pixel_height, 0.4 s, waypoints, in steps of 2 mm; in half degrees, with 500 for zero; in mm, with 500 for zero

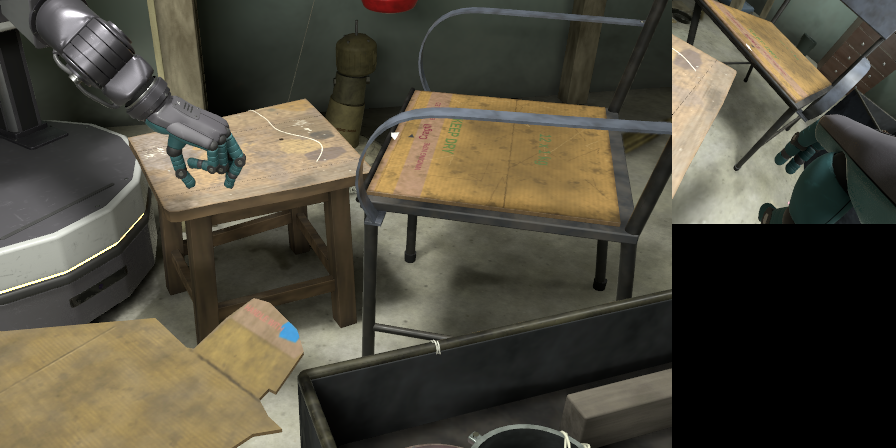R -186 483 905, 4 100 4, 100 -4 5, 42, tips 15 18 122, 24 75 123, 6 75 123, -8 32 78, -18 32 71. Camera 939, 0 53 85, 100 1 0

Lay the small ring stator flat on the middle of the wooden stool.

R166222192502450497497t500503500i500499500m500500500r500500500l500501500
